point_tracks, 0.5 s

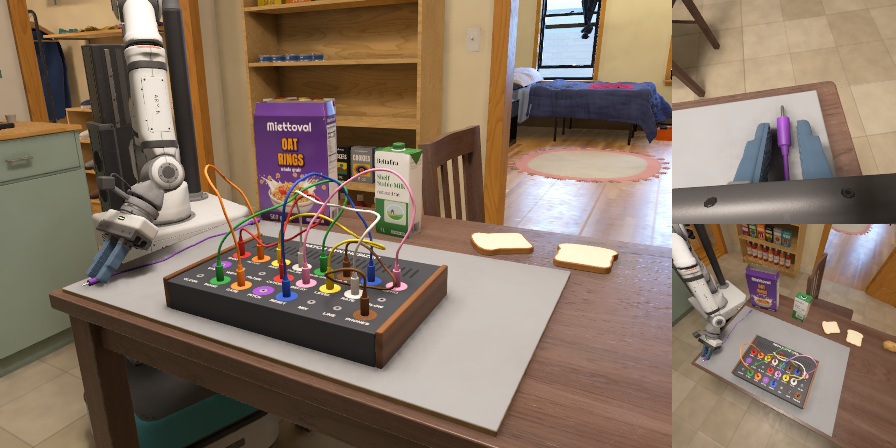R -435 91 970, -41 84 -35, -81 -16 56, 22. Base. Camera 392, -3 -95 -30
0: (133.4, 217.9, 1.012)
1: (104.6, 275.3, 0.958)
2: (91.6, 270.4, 0.982)
base: (0.000, 0.000, 0.000)

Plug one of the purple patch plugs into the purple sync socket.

0: (133.4, 217.4, 1.012)
1: (101.1, 273.5, 0.964)
2: (94.9, 271.2, 0.975)
